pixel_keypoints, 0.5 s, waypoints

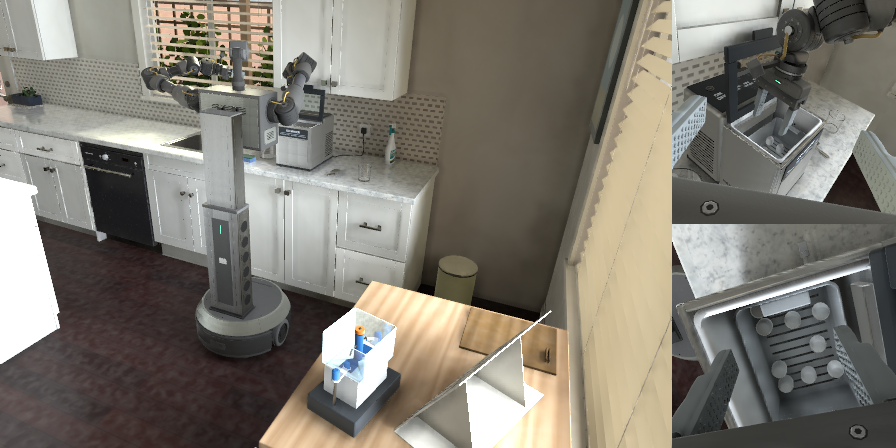R -284 -683 2923, -17 86 48, 45 -37 81, 72. L -551 -877 2787, 96 16 24, 16 42 -89, 110. Base. Camera 1016, 4 -91 -42

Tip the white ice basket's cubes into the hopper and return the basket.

R454325516449355514455351515 L386270500 B500500500
